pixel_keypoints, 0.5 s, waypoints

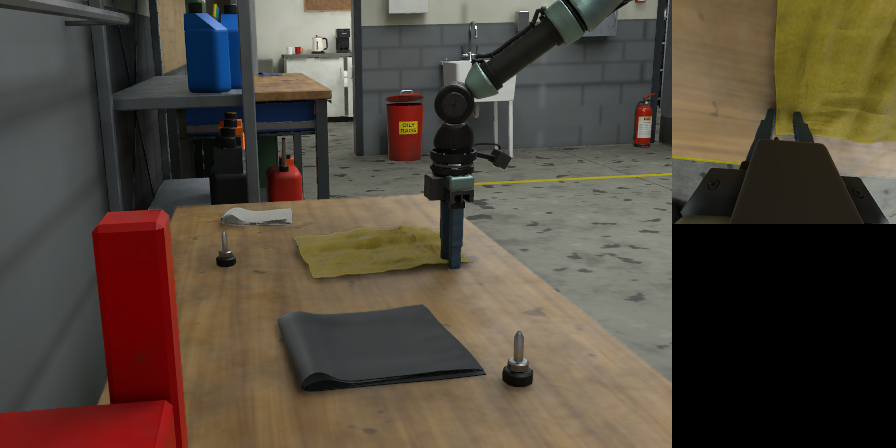R 181 53 1184, 2 96 28, -22 -27 94, 25. Camera 1104, -3 -97 -24

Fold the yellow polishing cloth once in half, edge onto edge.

R609434524616549509608545503
